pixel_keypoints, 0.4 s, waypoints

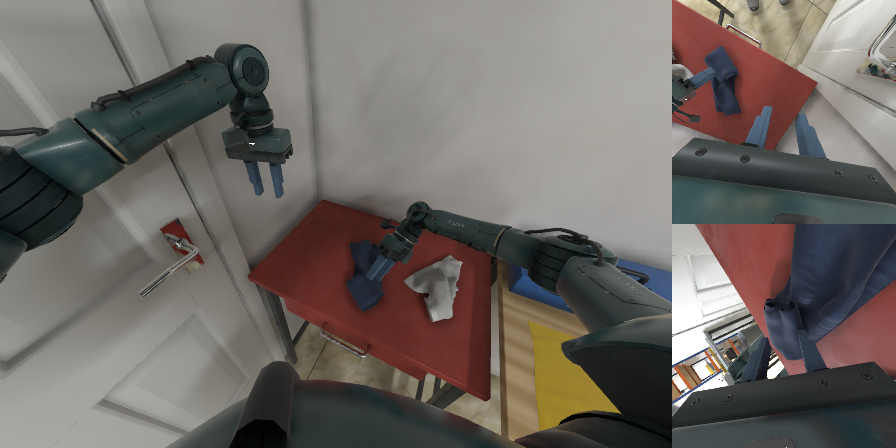R 110 145 642, -57 81 14, 58 27 77, 39. L -140 -71 475, 0 76 65, -98 -14 16, 34. Base. Camera 1379, 0 -76 -65

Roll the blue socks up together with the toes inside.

R563507428534563467548561472 L419360499 B500500500
